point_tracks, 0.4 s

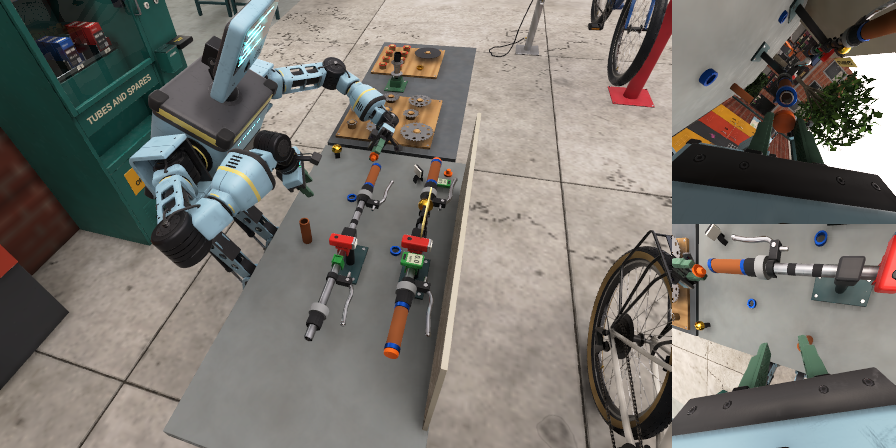R -80 -110 1140, 36 39 84, 11 88 -46, 40. L 140 -248 1403, -30 70 -65, 42 -52 -75, 29. Base. Camera 987, -6 -69 -72
0: (288.3, 163.7, 1.039)
1: (306.7, 176.8, 1.154)
2: (308.3, 193.9, 1.126)
10: (381.4, 135.0, 1.481)
11: (377.5, 149.0, 1.384)
12: (370.7, 158.0, 1.421)
base: (0.000, 0.000, 0.000)

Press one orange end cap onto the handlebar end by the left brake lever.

0: (287.8, 185.2, 0.989)
1: (300.1, 207.2, 1.100)
2: (297.0, 223.9, 1.063)
10: (381.4, 135.0, 1.481)
11: (375.4, 151.7, 1.395)
12: (372.6, 155.4, 1.411)
